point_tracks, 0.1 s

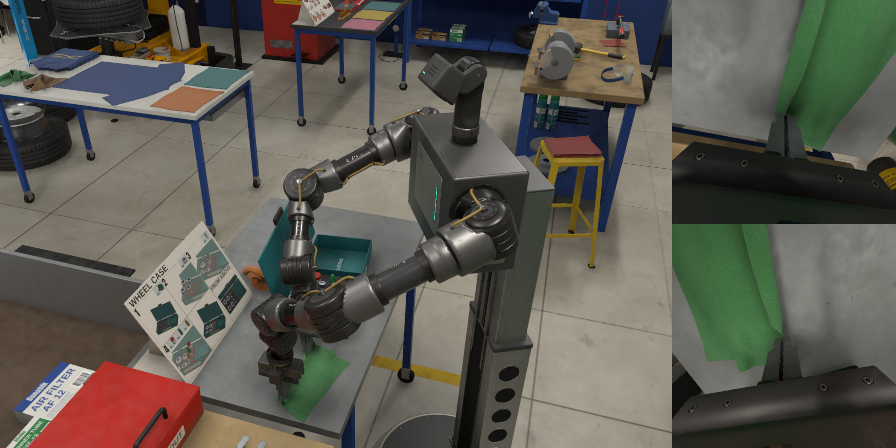R -83 361 1841, 2 84 54, -94 -17 29, 2. L -141 452 1699, 2 84 55, 94 17 -28, 2. Base. Camera 2168, -2 -84 -54
0: (304.6, 316.0, 1.775)
1: (309.9, 348.3, 1.837)
2: (302.9, 346.6, 1.844)
10: (279.6, 359.9, 1.633)
11: (286.3, 393.1, 1.696)
12: (278.6, 391.1, 1.702)
base: (0.000, 0.000, 0.000)

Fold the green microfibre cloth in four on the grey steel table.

0: (301.9, 317.3, 1.782)
1: (307.1, 349.4, 1.844)
2: (300.4, 347.8, 1.850)
10: (277.0, 361.0, 1.639)
11: (283.3, 394.1, 1.702)
12: (276.2, 392.3, 1.708)
